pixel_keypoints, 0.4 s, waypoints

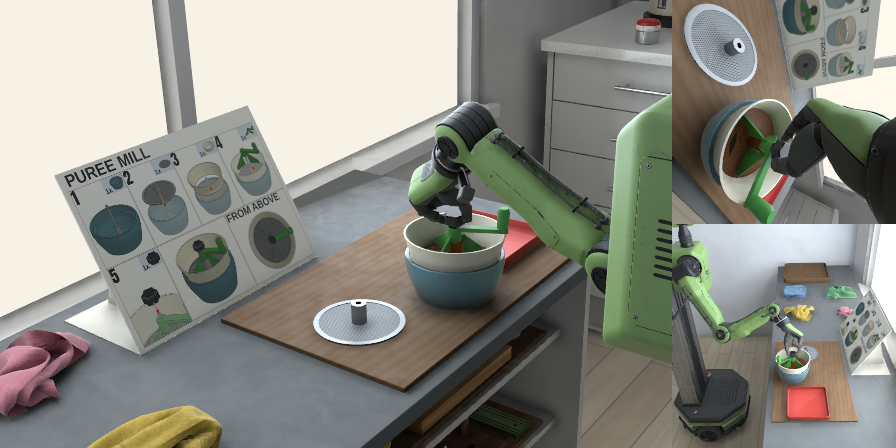R 185 -12 1560, 49 49 72, -85 7 53, 16, tips 17 25 124, 16 66 125, 6 45 63, -10 43 56. Base. Camera 764, -5 -92 -40

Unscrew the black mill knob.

R579415506627482497603485501t500494500i500506501m500499504r500498503 B500500500
